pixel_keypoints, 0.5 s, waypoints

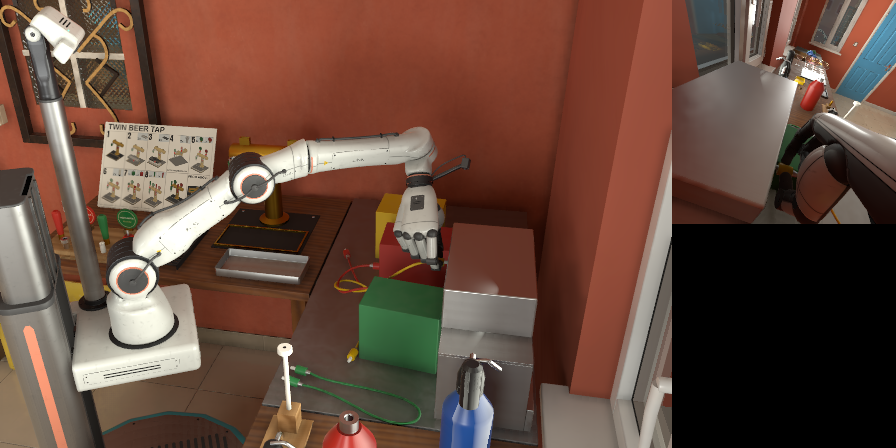R 251 98 1641, 29 87 40, -31 48 -82, 2, tips 19 50 154, 26 83 157, 9 64 89, -14 61 80, -32 59 72. Base. Camera 1072, -2 -88 -48

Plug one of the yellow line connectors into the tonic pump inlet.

R592495500604556498603561502t507529483i506468477m500500500r500500500l500500500 B500500500
